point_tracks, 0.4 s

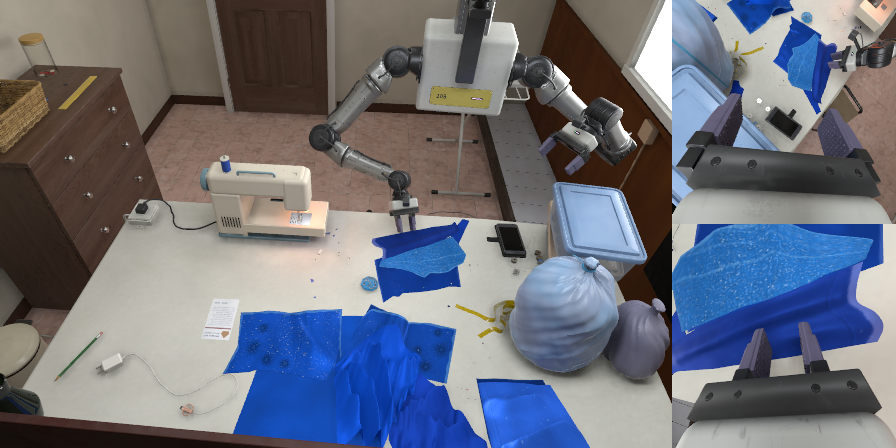R 253 15 1646, 14 99 3, -98 14 -15, 36. L 651 -190 1349, -65 72 23, -44 -61 66, 94. Base. Camera 1186, -1 -73 -69
0: (400.8, 194.2, 1.642)
1: (412.8, 226.1, 1.650)
2: (397.8, 228.4, 1.641)
10: (587.6, 127.3, 1.321)
11: (541.5, 148.8, 1.386)
12: (570.7, 168.9, 1.312)
base: (0.000, 0.000, 0.000)

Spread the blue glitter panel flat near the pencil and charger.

0: (394.5, 203.0, 1.589)
1: (407.4, 235.9, 1.594)
2: (391.9, 238.4, 1.585)
10: (587.6, 127.3, 1.320)
11: (541.5, 148.9, 1.386)
12: (570.8, 169.0, 1.311)
